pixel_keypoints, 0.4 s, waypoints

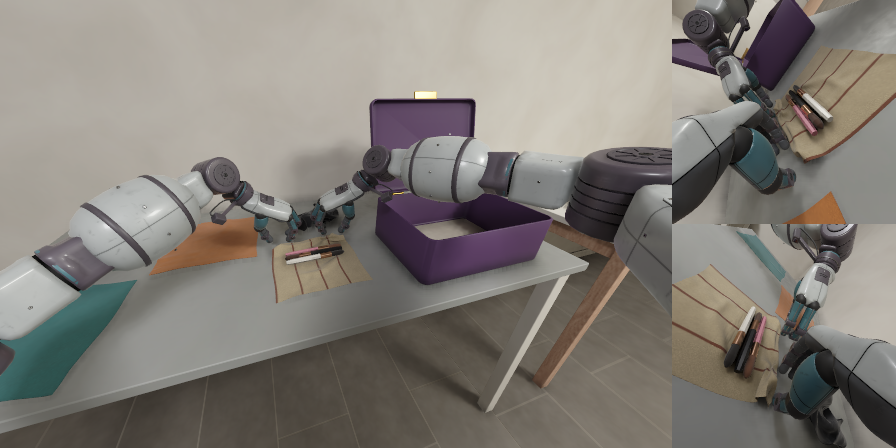R -12 13 775, -11 73 67, -99 -2 -14, 36, tips 21 30 153, 30 86 154, 6 86 154. L -172 38 731, -6 66 75, -97 15 -21, 36, tips 21 -30 153, 30 -86 154, 6 -86 154. Base. Head -16 28. Camera 1210, 0 -88 -47

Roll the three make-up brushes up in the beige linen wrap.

R500452471503499474489498475t500500500i500499500m500500500 L440470476434516478456511481t500500500i500500500m500500500 B500500500
